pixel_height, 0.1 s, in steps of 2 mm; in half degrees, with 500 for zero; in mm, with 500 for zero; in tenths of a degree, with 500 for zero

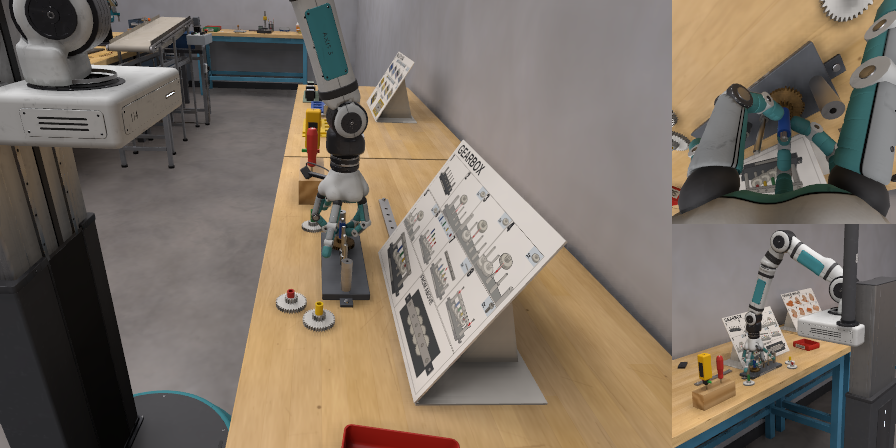R 28 464 891, 0 100 0, 100 0 4, 14, tips 0 -14 133, 112 -36 130, 9 12 133, -9 13 133, -113 -36 129. Base. Camera 1372, 2 44 90, 100 -3 0

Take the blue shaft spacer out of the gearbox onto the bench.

R341232454500500500494t500502500i502500498m498497500r500498500l500500501
